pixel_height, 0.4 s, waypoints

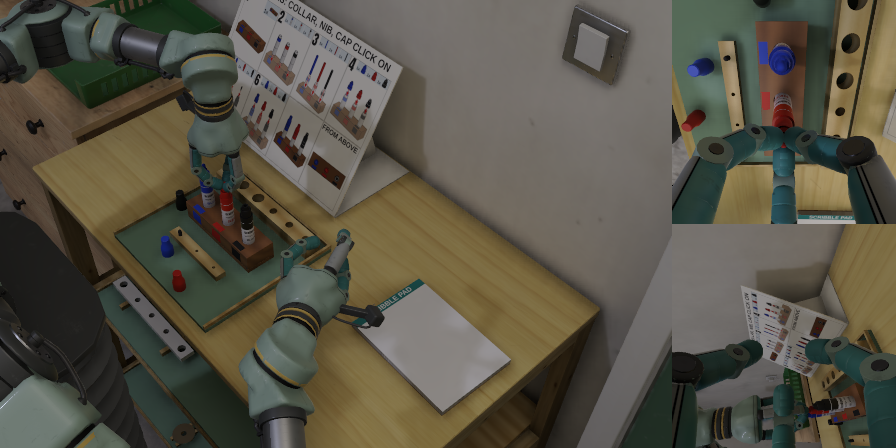R 0 860 774, 27 16 95, -52 85 1, 39, tips 0 -28 146, 24 14 147, -24 14 147. L -179 923 980, 1 100 1, 32 -1 95, 2, tips 0 9 146, 8 -4 145, -7 -4 146. Base. Camera 1065, 0 72 69, 100 -1 0

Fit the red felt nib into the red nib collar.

R331248205500500500501t500500500i500500500m500500500 L223179146500500501508t500504500i503499500m497498500 B500500500
